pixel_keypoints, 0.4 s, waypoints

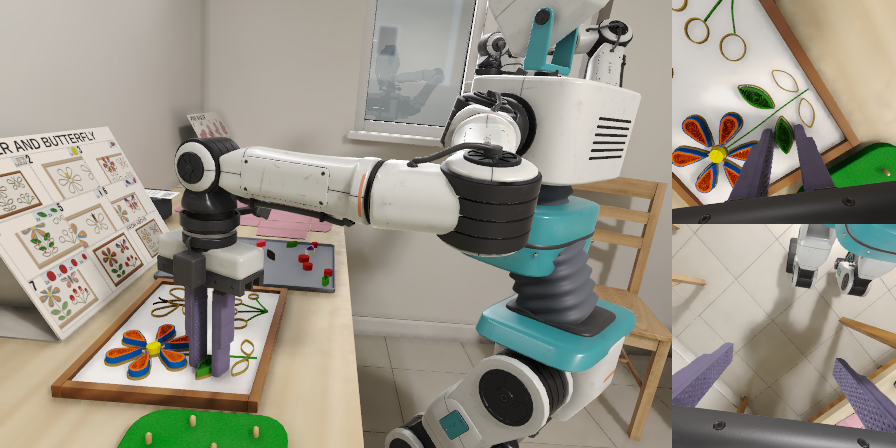R 376 -207 1159, -9 96 28, -75 12 -65, 128. L -167 179 563, -9 96 28, 89 20 -40, 27. Base. Camera 370, 9 -96 -28

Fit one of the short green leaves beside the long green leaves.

R645317500 L384531540394661541371648536 B500500500
